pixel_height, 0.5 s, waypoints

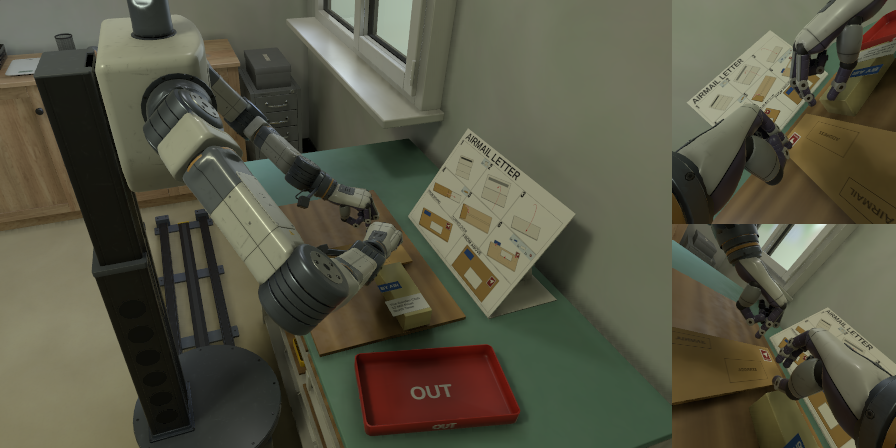R 123 766 929, 24 86 45, 25 -51 83, 19, tips 15 30 124, 24 64 126, 7 64 126, -10 40 66, -21 39 59. L 96 779 1031, 40 91 -8, -89 41 19, 0, tips 21 -44 80, 17 -48 125, 7 -44 74, -10 -40 66, -23 -38 59. Base. Camera 854, 1 60 80, 100 -2 0

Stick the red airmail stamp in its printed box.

R387241075488464507499t500500500i500500500m500500500r500500500l501500499 L368230067500459499500t500500500i500501500m500500500r500500500l500500500 B500501500
